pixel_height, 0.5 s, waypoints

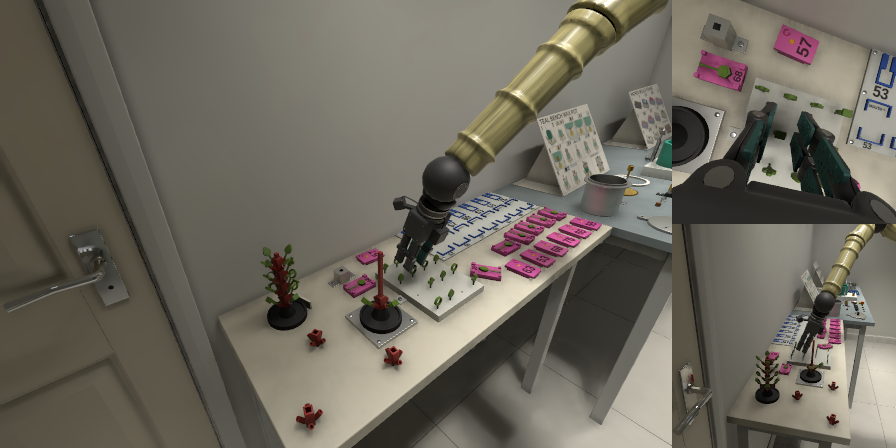R 151 433 643, -19 94 28, 82 -1 58, 30. Camera 506, -3 46 89, 100 7 0

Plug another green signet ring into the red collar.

R410262054500500500500
